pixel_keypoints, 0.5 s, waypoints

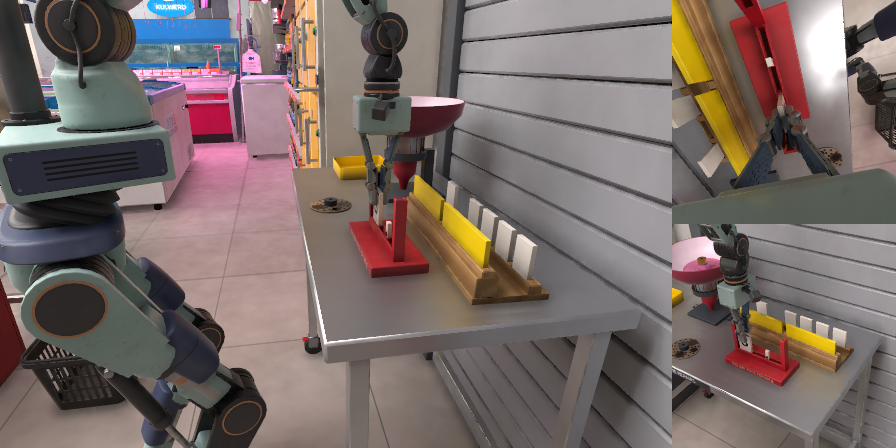R 82 -59 794, 1 93 37, -99 6 -13, 7. Base. Camera 1076, -1 -93 -37

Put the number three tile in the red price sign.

R543371505546462504536463505 B500500500
